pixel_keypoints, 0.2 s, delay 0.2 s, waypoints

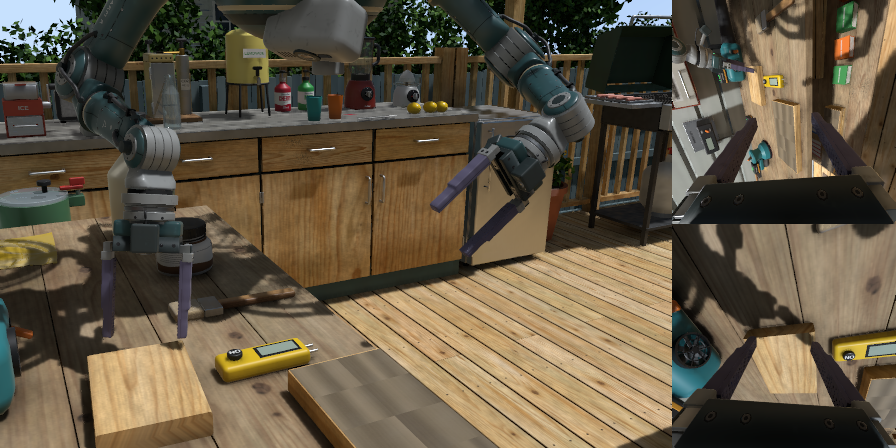R -244 133 837, -4 100 2, 99 4 13, 80. L 163 3 894, -72 68 -14, 53 68 51, 80. Camera 431, 1 -96 -29

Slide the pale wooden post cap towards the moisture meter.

R306513493265657476345649510 L677415500633537500601464500
